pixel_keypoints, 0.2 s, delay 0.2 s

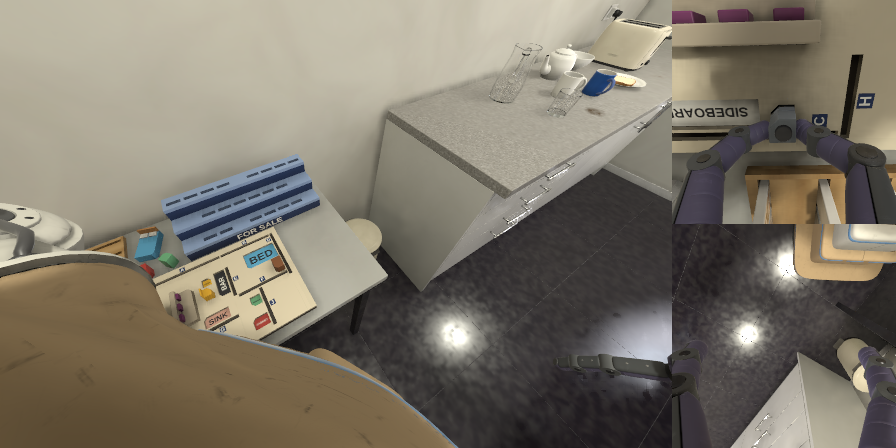R 393 227 310, 0 62 78, -88 -37 30, 126, tips 0 -74 146, 0 74 147. L -469 272 574, -1 62 78, 53 67 -52, 15, tips 0 15 145, 0 -17 146. Base. Head 29 52. Camera 663, 0 -62 -79

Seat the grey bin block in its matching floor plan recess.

R890741502860802502728706501t500500500i500500500 L281638509310670508310658494t500475486i500538478 B500500500 E499500
